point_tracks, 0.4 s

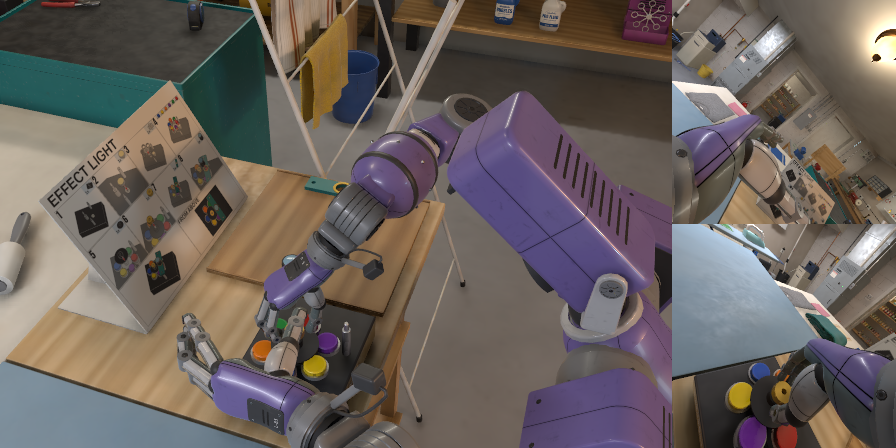R -64 164 1130, 1 76 65, -95 20 -23, 35, tips 15 22 124, 24 71 125, 6 72 125, -10 40 66. L -98 105 782, -15 -57 81, 99 -8 14, 96, tips 15 12 123, 21 -106 124, 4 -106 125, -13 -107 122. Base. Camera 986, -1 -77 -64
0: (289.9, 273.5, 1.052)
1: (310.7, 324.9, 1.136)
2: (276.6, 333.3, 1.123)
3: (0.015, 0.022, 0.124)
4: (0.024, 0.071, 0.125)
5: (0.006, 0.072, 0.125)
6: (-0.010, 0.040, 0.066)
10: (250.9, 407.3, 0.685)
11: (297.8, 315.9, 0.790)
12: (189.2, 326.0, 0.774)
13: (0.015, 0.012, 0.123)
14: (0.021, -0.106, 0.124)
15: (0.004, -0.106, 0.125)
16: (-0.013, -0.107, 0.122)
base: (0.000, 0.000, 0.000)

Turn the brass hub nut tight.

0: (289.1, 273.4, 1.053)
1: (302.1, 318.4, 1.148)
2: (284.0, 340.6, 1.113)
3: (0.015, 0.025, 0.124)
4: (0.024, 0.069, 0.125)
5: (0.006, 0.069, 0.125)
6: (-0.010, 0.040, 0.065)
10: (250.8, 407.4, 0.686)
11: (297.7, 316.0, 0.790)
12: (189.1, 326.1, 0.775)
